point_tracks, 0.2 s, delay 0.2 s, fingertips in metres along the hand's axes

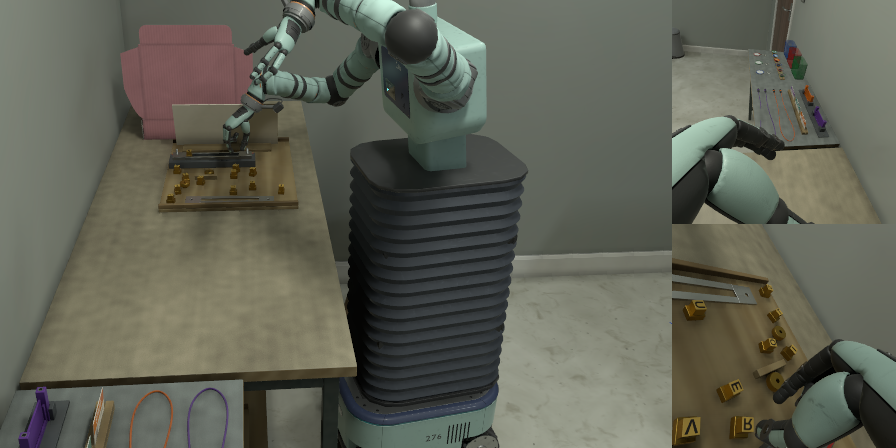R -272 -207 2080, -3 88 47, -87 21 -45, 10, tips 12 23 105, 13 55 106, 5 36 62. L -161 -308 1462, -79 56 25, -23 -65 72, 81, tips 13 10 103, 18 -89 104, 3 -89 105. Base. Camera 860, 2 -89 -46
0: (234.4, 105.4, 2.024)
1: (240.7, 146.5, 2.087)
2: (230.5, 148.3, 2.073)
3 thumb: (0.012, 0.023, 0.105)
4 index: (0.013, 0.055, 0.106)
5 middle: (0.005, 0.036, 0.062)
10: (300.0, 24.0, 1.432)
11: (247.3, 50.1, 1.498)
12: (255.2, 76.2, 1.425)
13 thumb: (0.013, 0.010, 0.103)
14 index: (0.018, -0.089, 0.104)
15 middle: (0.003, -0.089, 0.105)
base: (0.000, 0.000, 0.000)

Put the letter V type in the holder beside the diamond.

0: (259.0, 113.4, 2.006)
1: (253.3, 150.5, 2.083)
2: (247.5, 154.2, 2.059)
4 index: (0.012, 0.055, 0.106)
5 middle: (0.005, 0.037, 0.062)
10: (300.1, 23.9, 1.432)
11: (247.4, 50.0, 1.498)
12: (255.3, 76.1, 1.426)
